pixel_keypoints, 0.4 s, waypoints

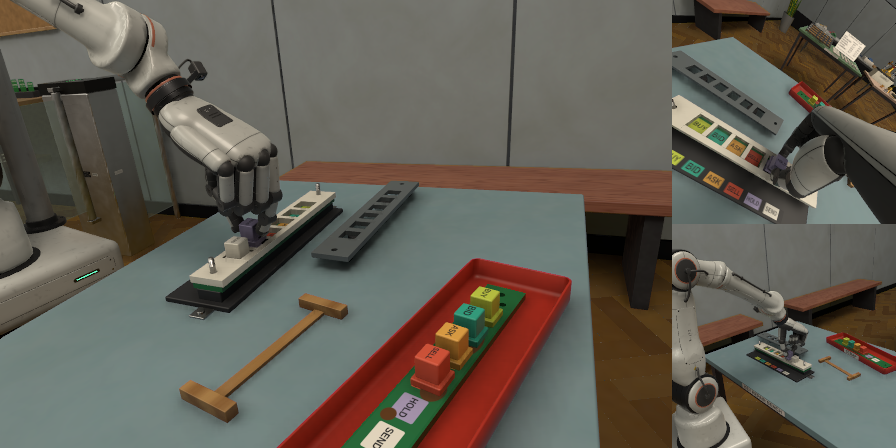R -130 -3 724, 6 89 45, 91 13 -38, 9, tips 22 45 177, 22 87 178, 10 64 89, -14 61 80, -31 59 72. Base. Camera 1182, -9 -92 -37

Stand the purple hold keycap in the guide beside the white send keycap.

R403392474408497495420501502t500510497i501490497m500499501r500500500l501500500 B500500500
